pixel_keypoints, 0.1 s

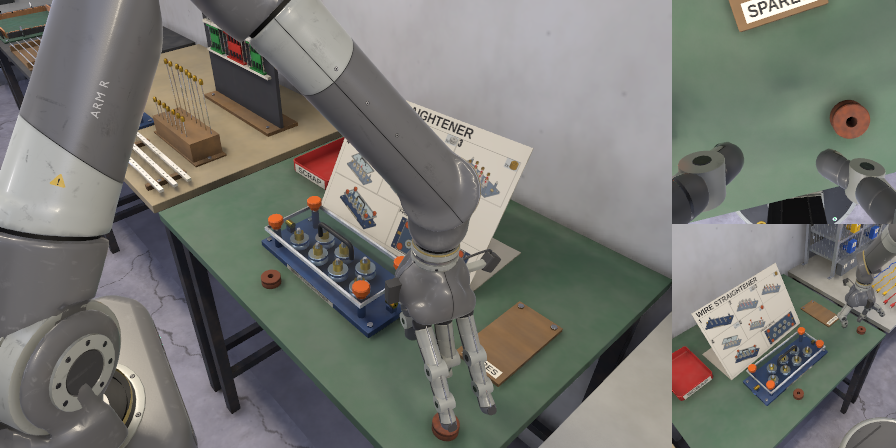R 131 183 779, 3 80 60, 33 56 -76, 51, tips 0 -41 176, 30 119 162, 0 33 178, -30 124 157. Base. Camera 725, -4 -80 -60

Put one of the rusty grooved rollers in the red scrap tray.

R612651464591714461619761471t500505500i500505495m500499500r500501500 B500500500
